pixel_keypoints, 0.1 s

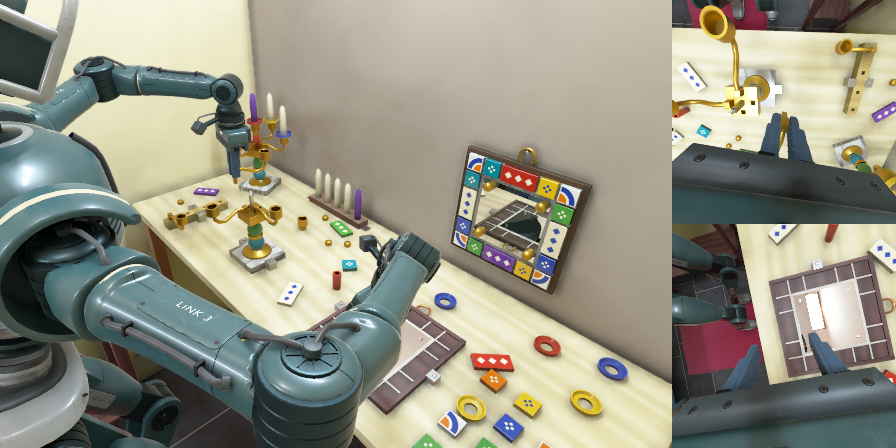R 49 176 768, -29 60 74, 74 -35 57, 67. L -261 -135 1117, -4 85 52, -50 -47 73, 11. Base. Camera 707, 1 -85 -53

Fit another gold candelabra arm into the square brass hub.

R552597500 L410358476411425473415429481
